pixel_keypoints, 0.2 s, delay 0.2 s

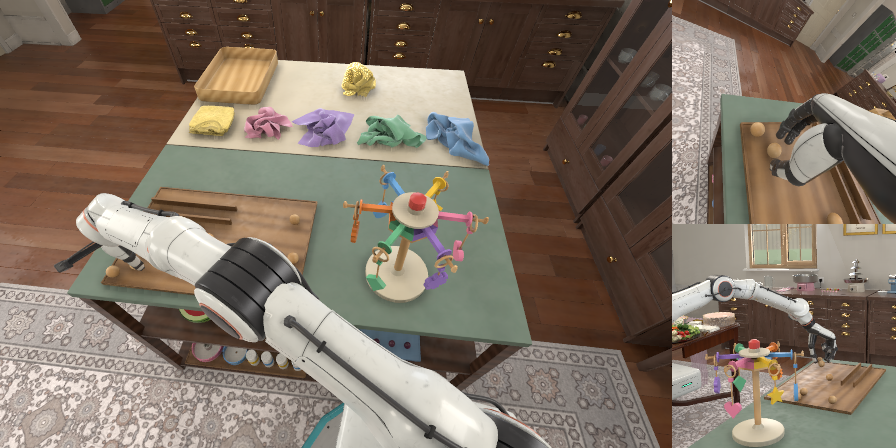R -544 90 885, 0 62 78, -71 -55 43, 41, tips 21 35 177, 33 98 178, 9 98 178, -14 57 94, -31 56 85. Base. Camera 1587, 0 -62 -79

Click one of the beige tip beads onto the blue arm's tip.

R277516523305564524295546519t500500500i501500500m500500500r499500500l500500500 B500500500
